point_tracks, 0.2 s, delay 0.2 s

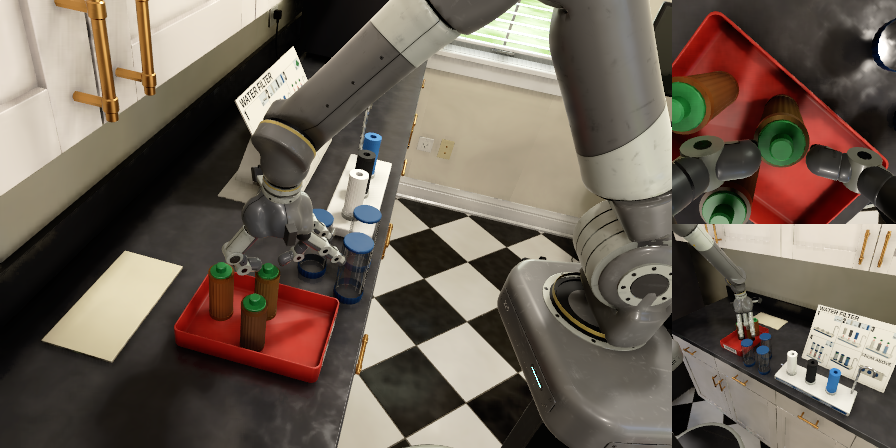R -118 72 880, -19 70 69, 90 -16 41, 30, tips 0 -28 158, 30 125 157, 0 25 160, -30 125 157. Camera 1640, 14 -79 -60
0: (276.0, 216.0, 0.797)
1: (255.1, 266.6, 0.870)
2: (281.7, 261.0, 0.890)
3: (0.000, -0.028, 0.158)
4: (0.030, 0.125, 0.157)
5: (0.000, 0.025, 0.160)
6: (-0.030, 0.125, 0.157)

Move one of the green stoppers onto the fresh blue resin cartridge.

0: (275.9, 218.5, 0.800)
1: (256.0, 268.4, 0.874)
2: (280.4, 263.3, 0.893)
3: (0.000, -0.025, 0.158)
4: (0.030, 0.125, 0.156)
5: (0.000, 0.021, 0.160)
6: (-0.030, 0.125, 0.156)
